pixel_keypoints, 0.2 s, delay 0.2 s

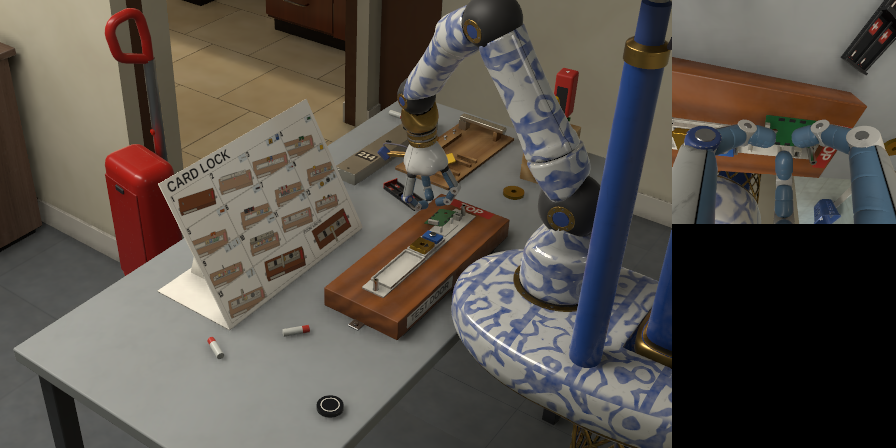R 199 -41 1959, 17 83 53, 81 -42 41, 19, tips 0 -18 132, 15 9 133, -15 9 133. Base. Camera 1151, 0 -83 -56

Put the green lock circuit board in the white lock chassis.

R586407492591488492602468498i501500500m500501500
